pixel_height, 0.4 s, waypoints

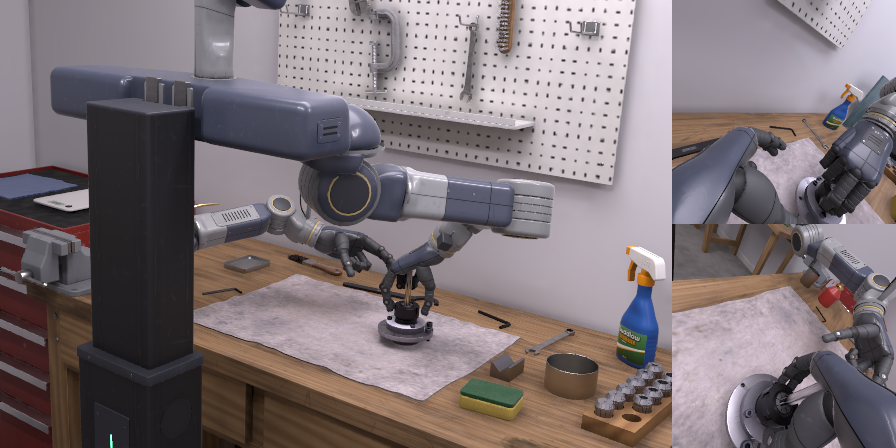R 171 602 1643, 1 100 0, -93 1 36, 53, tips 15 12 124, 24 81 125, 7 80 125, -10 40 66, -22 39 59. L 98 559 1750, 51 47 -72, -81 0 -58, 93, tips 15 7 124, 24 -101 125, 7 -101 125, -10 -40 66, -22 -39 59. Base. Camera 677, 1 26 97, 100 -4 0

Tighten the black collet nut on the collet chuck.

R406305075499394501489t500506500i500495500m500495500r500500500l500500500 L369267118t500500500m500500500r500500500l500500500 B500500500
